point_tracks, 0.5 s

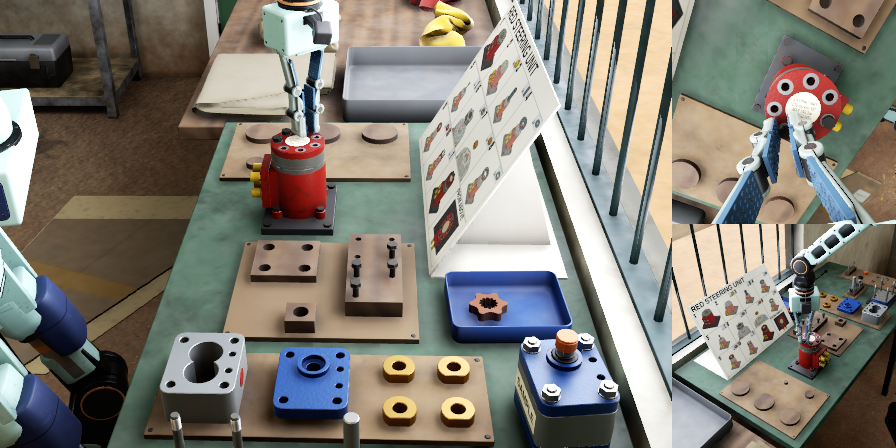R -47 -157 1298, 2 84 54, -78 35 -52, 12. Base. Camera 1527, -2 -85 -53
0: (301.0, 44.6, 1.233)
1: (312.5, 116.8, 1.306)
2: (295.7, 122.8, 1.290)
base: (0.000, 0.000, 0.000)

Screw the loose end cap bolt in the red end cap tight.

0: (303.5, 43.5, 1.237)
1: (310.4, 112.2, 1.321)
2: (302.2, 125.2, 1.282)
